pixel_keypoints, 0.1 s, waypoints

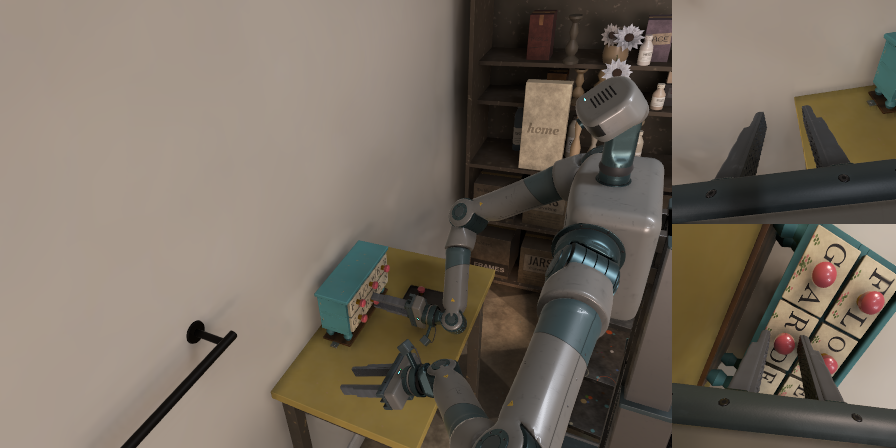R 135 252 1663, -87 -18 46, -26 -62 -74, 37. L 40 376 1216, -73 20 65, 48 -51 71, 48. Base. Camera 1199, -11 -84 -53

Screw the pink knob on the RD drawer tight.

R574626500540620499538605501 L555731500 B500500500
